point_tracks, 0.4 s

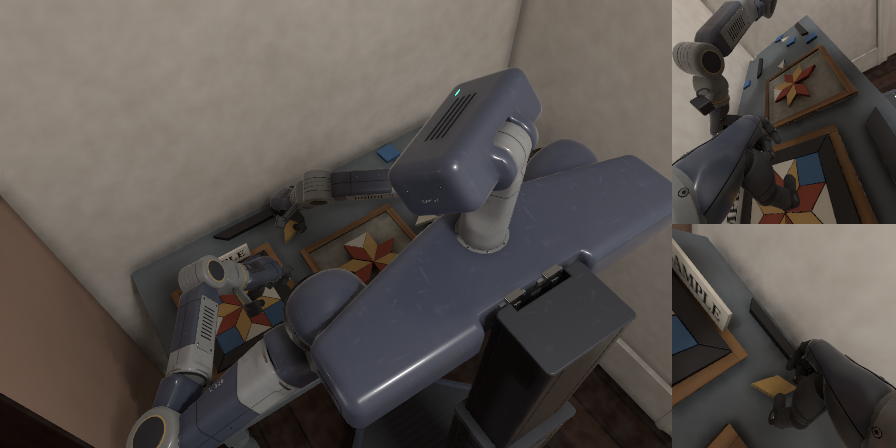R -121 0 1381, 8 59 80, -78 -47 42, 24, tips 17 20 107, 16 74 108, 6 43 74, -10 40 66, -21 39 59. L -139 157 1198, 8 59 81, -69 62 -38, 33, tips 16 -14 108, 16 -80 110, 6 -43 74, -10 -40 66, -22 -39 59. Base. Camera 1133, -8 -59 -81
0: (280.5, 193.3, 1.285)
1: (294.2, 227.1, 1.372)
2: (281.6, 219.2, 1.390)
3: (0.017, 0.020, 0.107)
4: (0.016, 0.074, 0.108)
5: (0.006, 0.043, 0.074)
6: (-0.010, 0.040, 0.066)
7: (-0.021, 0.039, 0.059)
10: (261.9, 265.6, 1.101)
11: (263.5, 301.8, 1.188)
12: (281.0, 285.8, 1.208)
13: (0.016, -0.014, 0.108)
14: (0.016, -0.080, 0.110)
15: (0.006, -0.043, 0.074)
16: (-0.010, -0.040, 0.066)
17: (-0.022, -0.039, 0.059)
base: (0.000, 0.000, 0.000)

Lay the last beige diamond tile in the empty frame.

0: (281.5, 198.9, 1.299)
1: (295.3, 231.7, 1.387)
2: (282.7, 223.7, 1.405)
3: (0.016, 0.020, 0.107)
6: (-0.010, 0.040, 0.065)
10: (262.0, 265.5, 1.101)
11: (263.6, 301.8, 1.188)
12: (281.0, 285.8, 1.208)
13: (0.015, -0.014, 0.108)
15: (0.006, -0.044, 0.074)
17: (-0.021, -0.039, 0.059)
